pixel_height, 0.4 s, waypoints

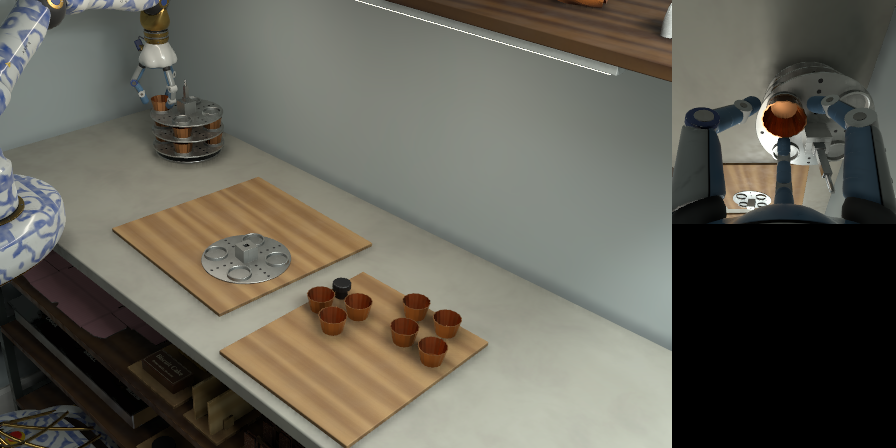R -415 775 1934, 0 100 0, 98 0 20, 60, tips 0 -38 146, 33 19 146, -33 19 146. Base. Camera 917, 2 50 86, 100 -4 0

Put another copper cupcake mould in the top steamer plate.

R159095172500500500501t500500500i500500500m500500500 B500500500
